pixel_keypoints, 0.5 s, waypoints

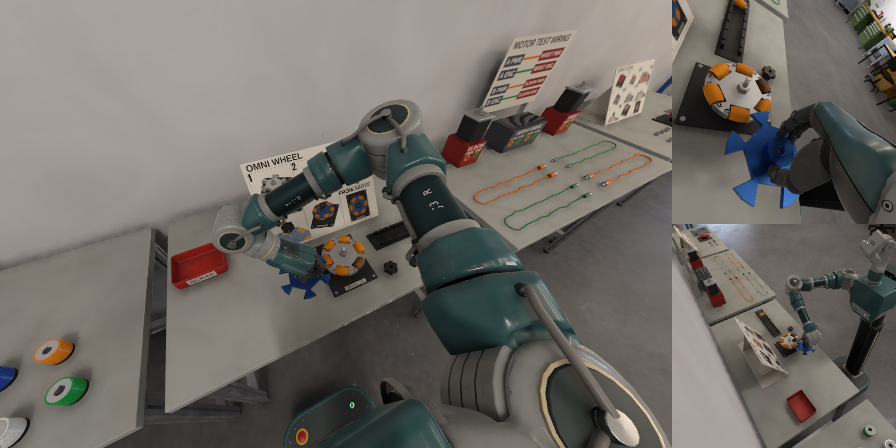R -84 122 578, 1 65 76, 100 -2 1, 35, tips 15 22 124, 24 73 126, 6 72 125, -10 42 56, -22 42 51. Base. Head -26 49. Camera 646, 0 -65 -76

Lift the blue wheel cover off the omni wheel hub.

R451573590451603577465604574t502517496i499490498m500493498r500500500l500500500 B500500500
